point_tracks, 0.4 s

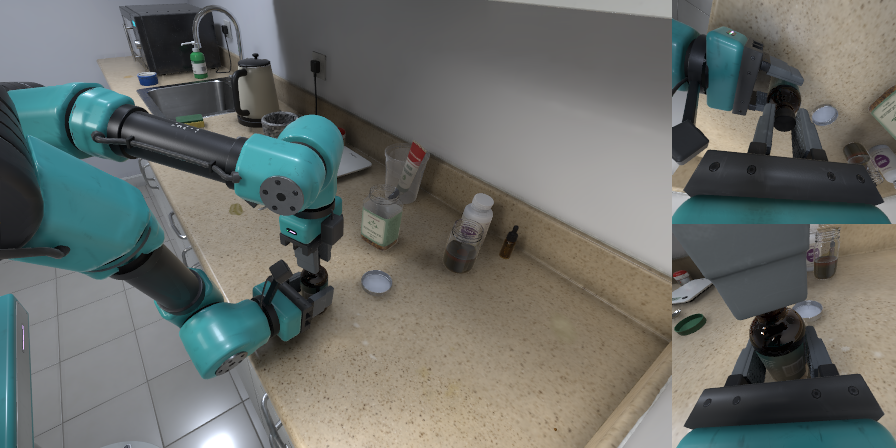R -37 116 623, 71 -29 64, 69 45 -57, 47. L -37 55 574, 0 79 61, 55 -50 66, 24. Camera 518, 2 -80 -61
0: (257.6, 318.5, 0.547)
1: (302.7, 277.3, 0.643)
2: (327.2, 297.8, 0.604)
10: (310.1, 195.3, 0.502)
11: (320.7, 248.8, 0.589)
12: (304.9, 263.9, 0.560)

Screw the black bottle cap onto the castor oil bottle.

0: (257.5, 318.5, 0.547)
1: (304.4, 278.7, 0.640)
2: (325.3, 296.1, 0.607)
10: (311.4, 196.8, 0.502)
11: (317.3, 253.9, 0.582)
12: (310.0, 260.9, 0.568)
